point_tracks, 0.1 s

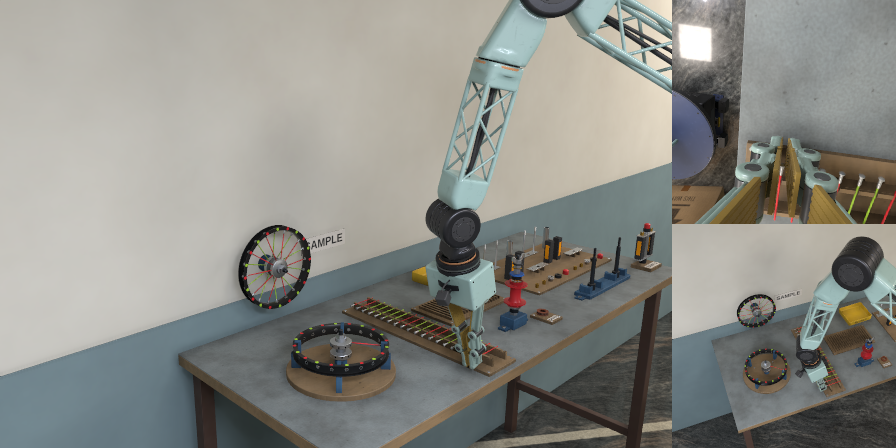R 300 293 1488, 20 88 43, -68 -20 71, 5. Base. Camera 733, 0 -96 -28
0: (464.2, 310.6, 1.436)
1: (475.2, 357.0, 1.480)
2: (465.8, 353.2, 1.497)
base: (0.000, 0.000, 0.000)

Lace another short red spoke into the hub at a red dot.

0: (461.9, 309.6, 1.429)
1: (472.0, 355.8, 1.474)
2: (464.6, 352.8, 1.489)
